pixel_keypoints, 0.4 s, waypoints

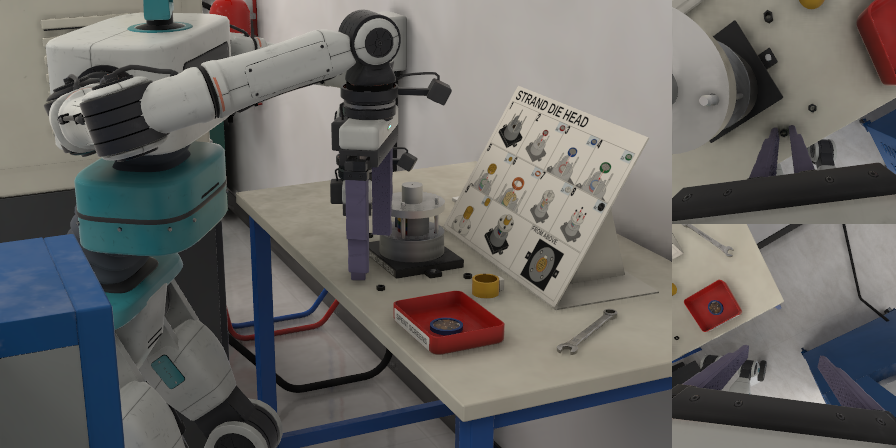R 44 24 1411, 2 95 32, -24 32 -92, 128. L 38 78 1906, 2 95 33, -4 33 -94, 19. Base. Camera 706, -2 -95 -32

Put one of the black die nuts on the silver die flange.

R533390500 L521467500521570505522563495 B500500500
